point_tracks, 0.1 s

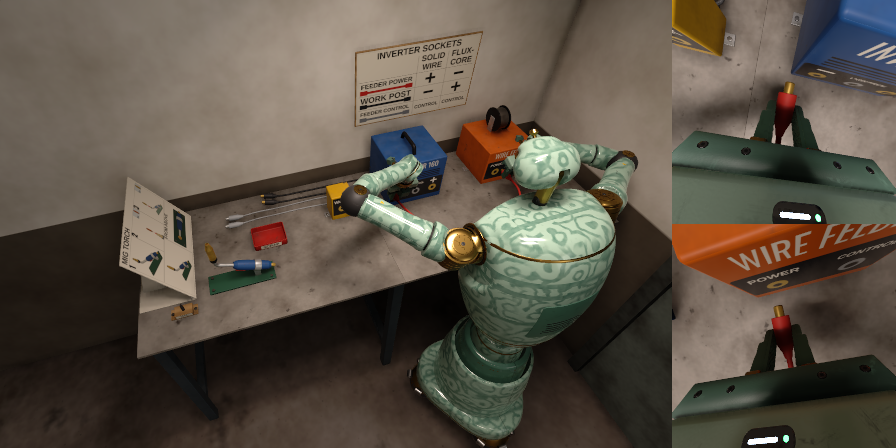R 709 -205 1631, -8 39 92, 96 -22 17, 23. L 228 -110 1524, -9 38 92, 95 -23 19, 23. Base. Camera 2020, -3 -67 -74
0: (521.5, 157.6, 1.521)
1: (502.2, 174.4, 1.628)
2: (511.3, 172.3, 1.635)
10: (401.7, 179.7, 1.414)
11: (399.3, 193.4, 1.528)
12: (389.0, 195.8, 1.520)
base: (0.000, 0.000, 0.000)

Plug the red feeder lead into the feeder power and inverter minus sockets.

0: (518.7, 162.4, 1.544)
1: (502.1, 178.0, 1.652)
2: (506.4, 177.0, 1.656)
10: (400.5, 183.6, 1.433)
11: (395.6, 197.4, 1.546)
12: (390.9, 198.6, 1.542)
